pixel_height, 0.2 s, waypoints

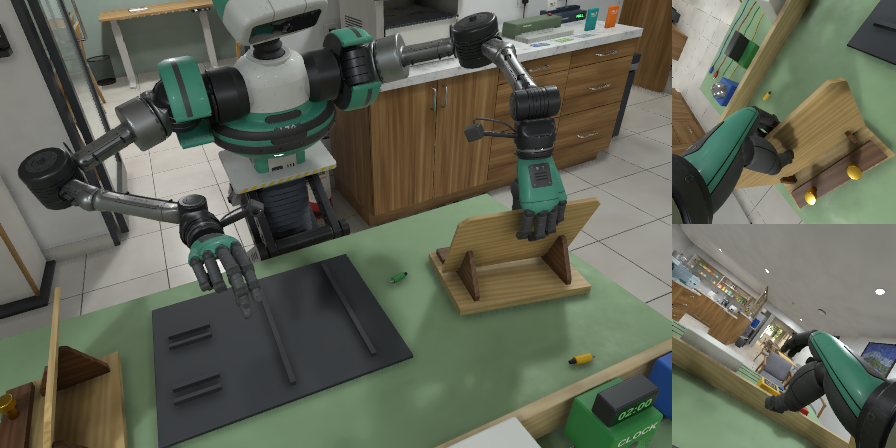R -164 453 494, 37 61 -70, 29 -79 -54, 75, tips 15 2 125, 24 92 125, 6 92 126, -10 40 66, -21 39 59. L 303 502 722, 3 92 38, -8 -38 92, 19, tips 15 -37 124, 21 -71 125, 4 -70 125, -13 -69 121, -27 -67 109. Base. Camera 665, -4 55 83, 100 8 0

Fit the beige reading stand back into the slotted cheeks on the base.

R247302211500500500499t500500500i500499501m500500500r500500500l500500500 L522216180500500500528t500520501i500486500m500486500r500487501l500488500 B500500500
